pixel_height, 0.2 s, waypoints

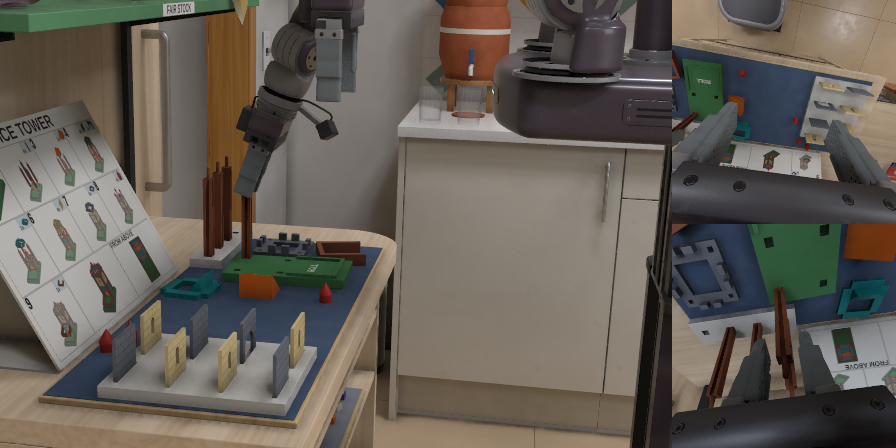R -129 324 1513, -34 94 5, -14 0 -99, 32. L 4 139 1232, 0 100 0, -19 0 -98, 94. Base. Camera 467, 1 25 97, 100 -2 0

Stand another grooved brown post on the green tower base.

R250172161500500500500 B500500500
